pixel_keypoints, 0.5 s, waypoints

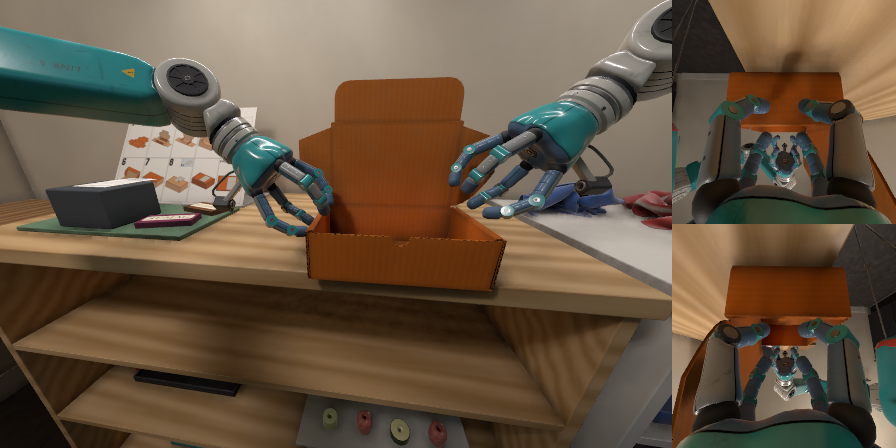R 182 -40 295, -71 63 31, -57 -25 -78, 46, tips 0 -30 123, 30 0 123, 0 30 123, -30 0 123. L -31 -15 325, 72 68 16, -41 22 88, 46, tips 0 30 123, 29 0 123, 0 -29 123, -29 0 123. Base. Camera 162, 0 -94 -33

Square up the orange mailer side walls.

R723396546636500541632478536t500499500i500500500m500500500r500500500 L415395501473493506489474494t500500500i500500500m500500500r500500500 B500500500
